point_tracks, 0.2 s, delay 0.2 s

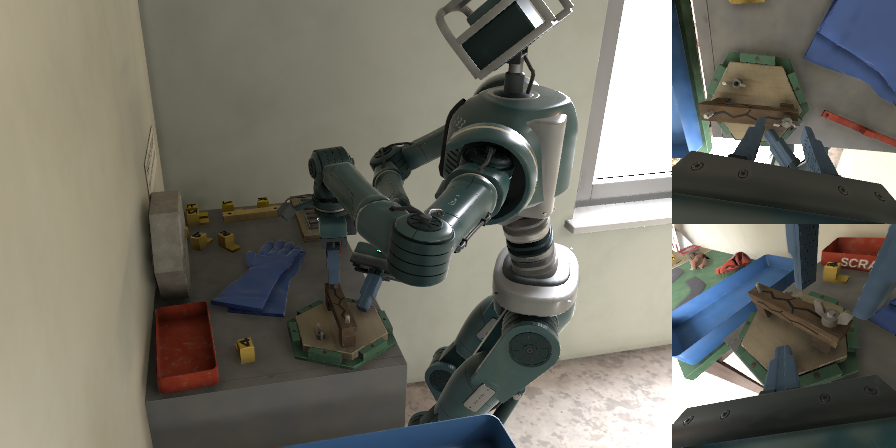R 54 154 1231, -38 82 -42, -88 -20 42, 0. L -6 85 1208, 2 90 43, -7 -43 90, 49. Base. Camera 716, -1 -90 -44
0: (384.8, 250.9, 1.282)
1: (367.6, 304.5, 1.227)
2: (358.2, 301.9, 1.236)
10: (330.4, 210.4, 1.156)
11: (330.6, 259.4, 1.239)
12: (333.1, 277.5, 1.177)
base: (0.000, 0.000, 0.000)

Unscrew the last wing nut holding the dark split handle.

0: (384.2, 253.2, 1.284)
1: (367.1, 307.3, 1.231)
2: (357.7, 304.7, 1.239)
10: (331.3, 219.8, 1.169)
11: (331.5, 267.4, 1.252)
12: (334.0, 285.9, 1.190)
